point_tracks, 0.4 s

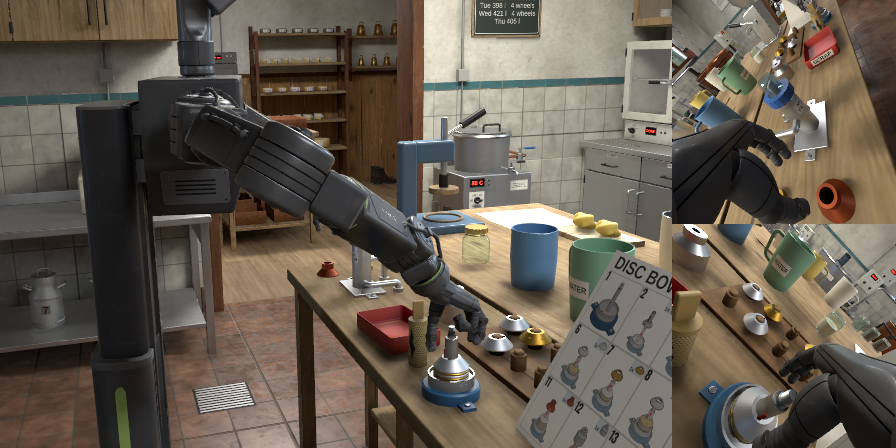R 190 189 1170, 1 97 23, 92 -10 37, 65, tips 12 1 105, 20 78 106, 5 78 105, -8 34 55, -18 33 48. L -22 11 1828, 2 97 23, -78 -12 61, 44, tips 13 -11 105, 20 -68 106, 5 -68 105, -9 -34 56, -18 -33 50. Base. Camera 546, -2 -97 -23
0: (454.1, 268.8, 1.142)
1: (429.4, 343.9, 1.154)
2: (474.5, 335.5, 1.185)
3: (0.012, 0.001, 0.105)
4: (0.020, 0.078, 0.106)
5: (0.005, 0.078, 0.105)
6: (-0.008, 0.034, 0.055)
7: (-0.018, 0.033, 0.048)
10: (325.0, 180.8, 1.801)
11: (316.5, 225.9, 1.847)
12: (336.1, 229.1, 1.808)
13: (0.013, -0.011, 0.105)
14: (0.020, -0.068, 0.106)
15: (0.005, -0.068, 0.105)
16: (-0.009, -0.034, 0.056)
17: (-0.018, -0.033, 0.050)
base: (0.000, 0.000, 0.000)

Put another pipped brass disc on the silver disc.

0: (480.6, 234.1, 1.176)
1: (453.7, 305.2, 1.199)
2: (503.5, 302.9, 1.206)
6: (-0.008, 0.034, 0.054)
7: (-0.018, 0.033, 0.050)
10: (324.8, 180.7, 1.801)
11: (316.3, 225.8, 1.848)
12: (336.0, 229.1, 1.808)
17: (-0.018, -0.033, 0.051)
